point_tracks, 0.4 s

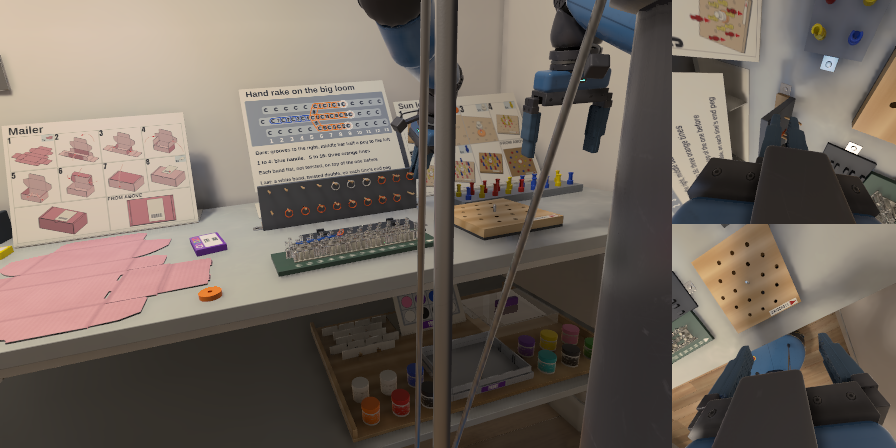R 380 -131 638, 8 91 42, 100 -7 -4, 94. L 199 -128 912, -9 76 64, 25 64 -73, 12. Base. Camera 250, -8 -96 -28
0: (571.2, 70.0, 0.588)
1: (524.5, 148.6, 0.641)
2: (593.1, 143.1, 0.636)
10: (429.4, 124.2, 0.835)
11: (419.6, 173.8, 0.900)
12: (414.2, 166.7, 0.923)
base: (0.000, 0.000, 0.000)

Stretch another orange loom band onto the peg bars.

0: (571.2, 69.9, 0.588)
1: (524.5, 148.6, 0.641)
2: (593.1, 143.1, 0.636)
10: (429.6, 124.3, 0.834)
11: (419.2, 173.3, 0.902)
12: (414.9, 167.6, 0.920)
